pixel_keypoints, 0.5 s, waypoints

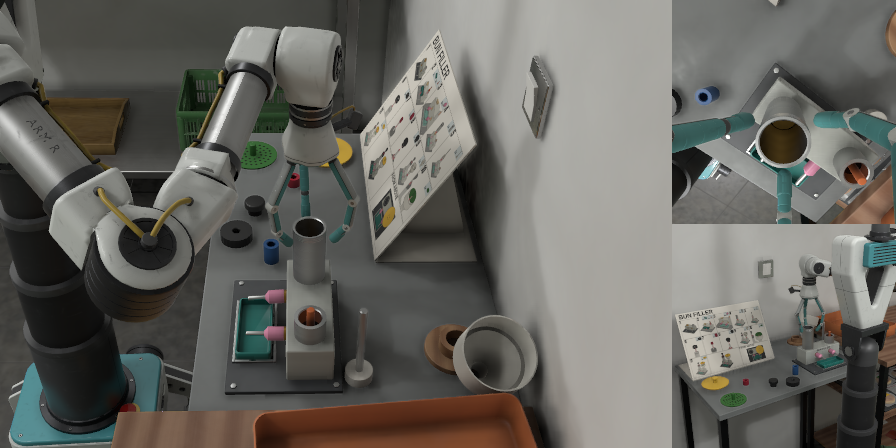R -41 8 1180, -3 77 64, 16 64 -75, 66, tips 0 -39 200, 34 20 199, -34 20 199. Camera 897, 3 -77 -64

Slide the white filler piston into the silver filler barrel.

R508439413500509423511571415t500500500i500500500m500501500
